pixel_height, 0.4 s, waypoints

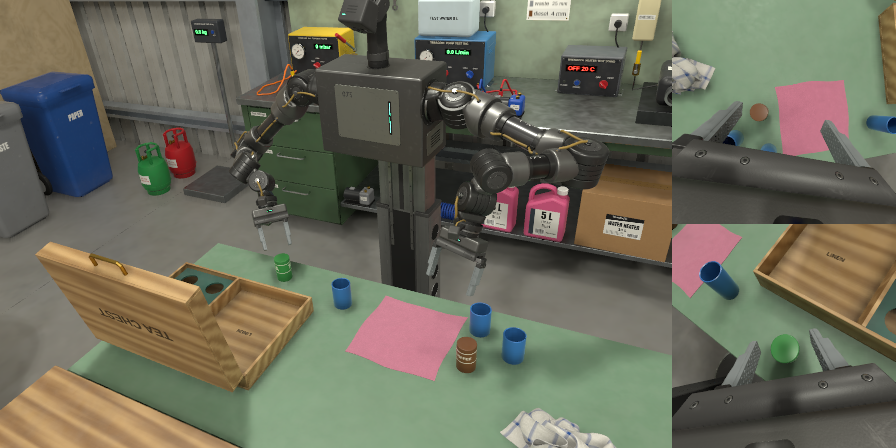R -280 967 1481, 18 77 -61, -96 0 -29, 69. L 200 843 1071, -32 90 -28, -67 0 74, 110. Base. Camera 1102, -5 52 85, 100 9 0

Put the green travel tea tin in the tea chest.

R278242135500498500500 L449279259 B500500500
